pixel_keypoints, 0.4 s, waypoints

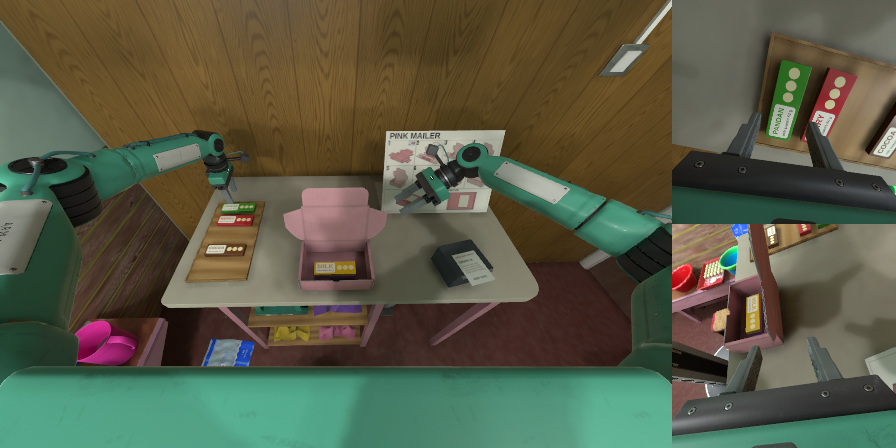R 196 -60 668, -77 50 41, -3 -66 75, 56. L -390 -110 837, 0 64 77, 9 76 -64, 56. Base. Head 0 50. Camera 1509, 0 -64 -77

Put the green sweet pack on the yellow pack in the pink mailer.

R602434500568481499561458500 L392439564401484559406464556 B500500500
